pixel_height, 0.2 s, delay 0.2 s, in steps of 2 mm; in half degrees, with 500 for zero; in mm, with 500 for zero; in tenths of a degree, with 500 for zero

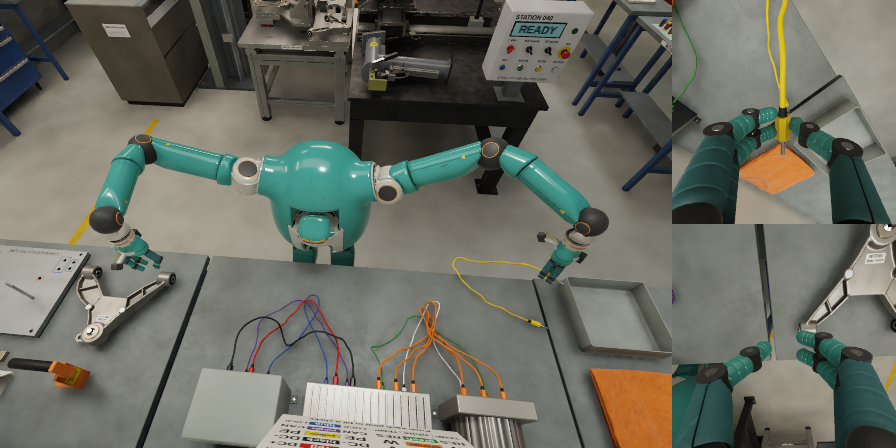R -590 896 507, 0 100 0, -100 0 9, 27, tips 0 -22 145, 12 22 146, -12 21 147. L 646 883 469, 6 100 -8, 75 1 66, 11, tips 0 13 145, 12 -15 146, -12 -15 146. Base. Camera 1972, 0 80 60, 100 0 0

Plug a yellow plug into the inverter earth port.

R148264538500500500499t500501500i500500500m500499500 L551269556500508500489t500486494i500512495m500512495
